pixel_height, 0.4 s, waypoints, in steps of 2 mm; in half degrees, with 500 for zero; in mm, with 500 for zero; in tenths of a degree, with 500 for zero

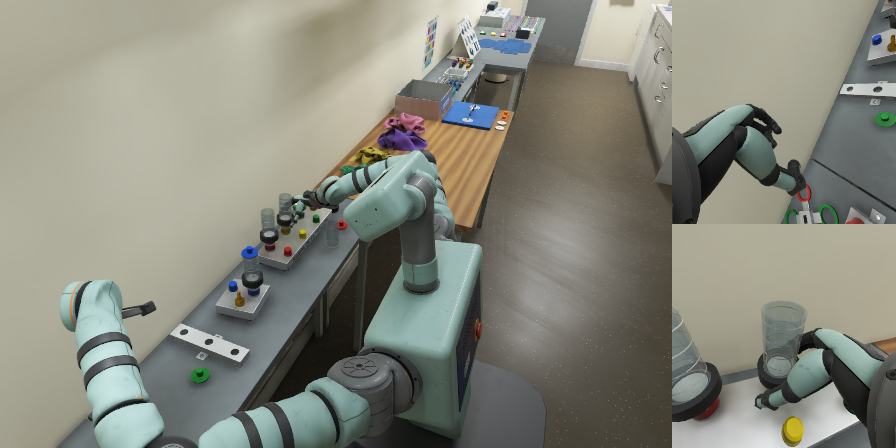R -145 862 1315, -57 77 -28, -45 0 90, 70, tips 14 0 105, 18 83 105, 4 83 105. L -417 689 613, 0 100 0, 64 0 -76, 29, tips 13 -11 91, 13 -68 92, 5 -36 62. Base. Camera 1764, 1 56 83, 100 -2 0

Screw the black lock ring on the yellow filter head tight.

R295216451500500500499t499498500i499495500m500497500 L108342538500500500499t500500500i500499500m500500500
